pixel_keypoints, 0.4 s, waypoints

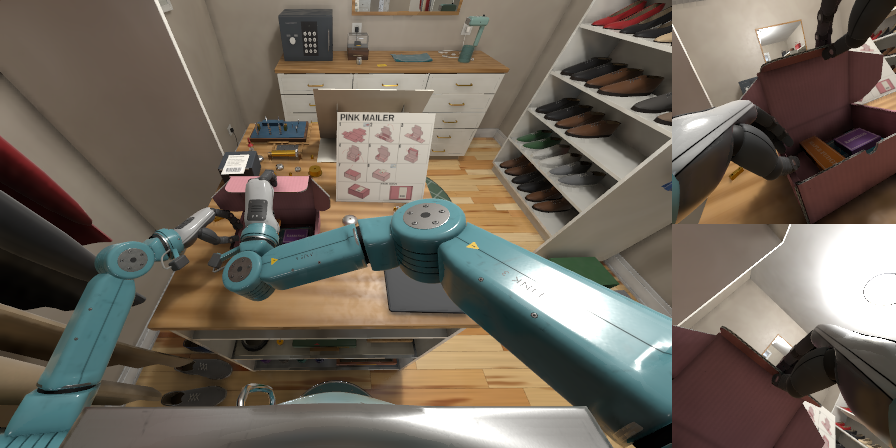R -153 -79 515, -1 -34 94, 2 -94 -34, 3, tips 15 42 123, 17 60 127, 5 60 125. L -263 20 587, 52 28 81, -4 95 -31, 16, tips 15 -31 124, 21 -63 125, 4 -62 125. Base. Head 0 50. Camera 553, 0 -64 -77

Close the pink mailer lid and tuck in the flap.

R419479555436469548436447540t500493500i500506498m500506499 L352491507397525503401499509t492511501i500500500m500500499 B500500500 E500500
